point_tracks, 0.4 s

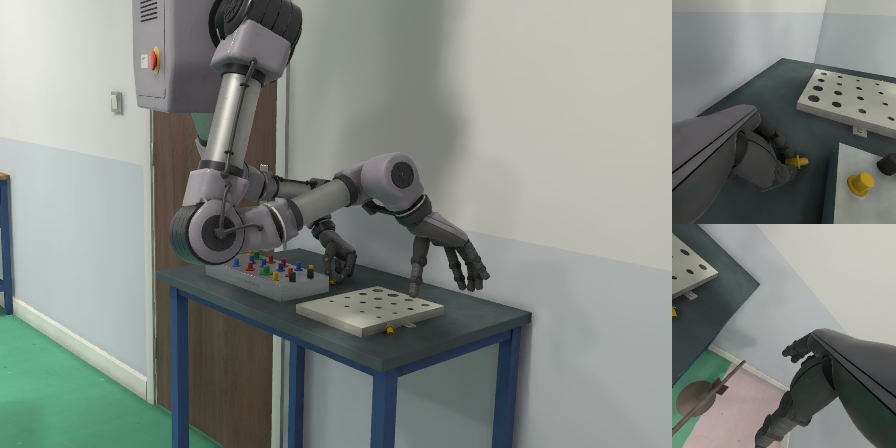R 182 110 1315, 6 100 2, 85 -6 53, 96, tips 15 -12 123, 26 105 124, 5 106 125, -16 106 122, -40 102 103. L 0 143 1933, -20 90 -39, -98 -17 10, 1, tips 16 -33 125, 21 -54 125, 5 -44 72, -11 -40 64, -27 -38 57. Base. Camera 500, 3 -98 -18
0: (435.8, 217.4, 1.312)
1: (413.4, 289.9, 1.284)
2: (465.1, 282.8, 1.345)
3: (0.015, -0.012, 0.123)
4: (0.026, 0.105, 0.124)
5: (0.005, 0.106, 0.125)
6: (-0.016, 0.106, 0.122)
7: (-0.040, 0.102, 0.103)
10: (344.0, 236.5, 1.980)
11: (331.0, 278.3, 1.934)
12: (339.0, 279.8, 1.932)
13: (0.016, -0.033, 0.125)
14: (0.021, -0.054, 0.125)
15: (0.005, -0.044, 0.072)
16: (-0.011, -0.040, 0.064)
17: (-0.027, -0.038, 0.057)
base: (0.000, 0.000, 0.000)

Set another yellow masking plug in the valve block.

0: (435.9, 217.4, 1.312)
1: (413.6, 289.9, 1.284)
2: (465.3, 282.8, 1.345)
10: (337.4, 224.0, 1.971)
11: (326.7, 267.2, 1.931)
12: (334.4, 268.3, 1.930)
13: (0.017, -0.044, 0.121)
14: (0.020, -0.046, 0.122)
15: (0.005, -0.044, 0.068)
16: (-0.011, -0.040, 0.059)
17: (-0.027, -0.038, 0.055)
